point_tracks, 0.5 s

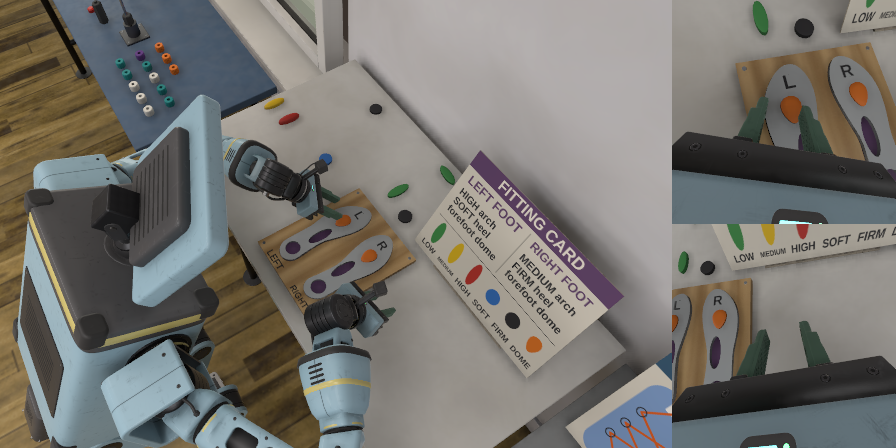R 101 175 1211, 55 1 83, 63 66 -42, 39. L -2 -43 1405, 67 31 67, 12 85 -51, 40. Base. Camera 1237, -3 -52 -85
0: (352.5, 309.7, 1.111)
1: (372.3, 293.5, 1.223)
2: (390.3, 312.9, 1.198)
10: (300.6, 189.9, 1.325)
11: (335.9, 216.3, 1.390)
12: (333.0, 196.4, 1.421)
base: (0.000, 0.000, 0.000)

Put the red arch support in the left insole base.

0: (352.1, 309.3, 1.111)
1: (372.0, 293.2, 1.224)
2: (390.0, 312.7, 1.198)
10: (259.0, 160.3, 1.362)
11: (291.5, 195.8, 1.415)
12: (296.1, 172.7, 1.452)
